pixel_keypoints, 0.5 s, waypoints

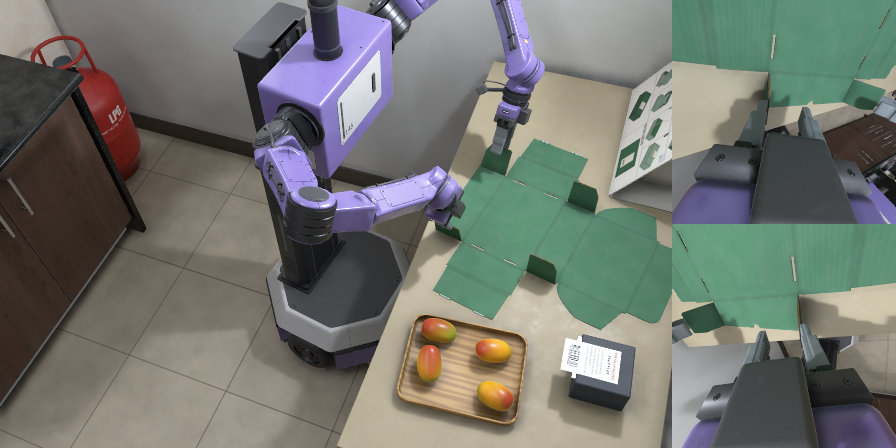R 278 -22 1695, 31 26 91, -47 88 -10, 46. L 428 -203 1819, -16 84 52, -54 37 -76, 46. Base. Camera 2251, -7 -60 -79

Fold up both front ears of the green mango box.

R607465500621468501608508500 L678320501660389500670377503 B500500500
